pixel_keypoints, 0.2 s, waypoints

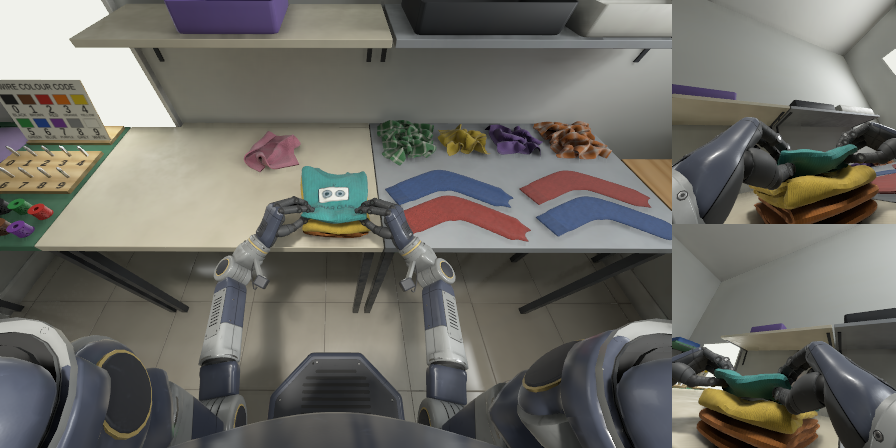R 65 -27 629, -82 -30 49, 0 -86 -51, 4, tips 17 36 124, 23 55 126, 4 54 125, -13 50 122, -27 50 109. L -72 -32 632, 82 -29 49, 0 86 51, 3, tips 16 -36 125, 23 -54 126, 4 -54 125, -13 -48 122, -27 -49 109. Base. Head 0 55. Camera 1356, 0 -57 -82

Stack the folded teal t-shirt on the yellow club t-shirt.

R568505499524488496524480502t501524490i497486494m500493497r500499499l500501500 L427503499472486496471478502t501476490i497514494m501506498r500500500l499499500
